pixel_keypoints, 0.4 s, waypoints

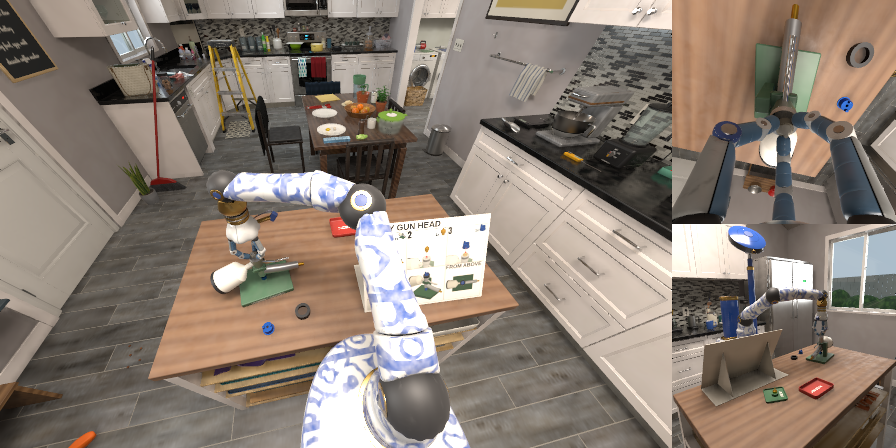R -259 90 703, 1 71 71, -1 71 -71, 20, tips 0 -14 145, 17 9 147, -17 10 147. Base. Head -10 45. Camera 745, 0 -71 -71

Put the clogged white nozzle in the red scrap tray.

R405497489417535481415542500t500510495i480489489m519489489 B500499500 E502500
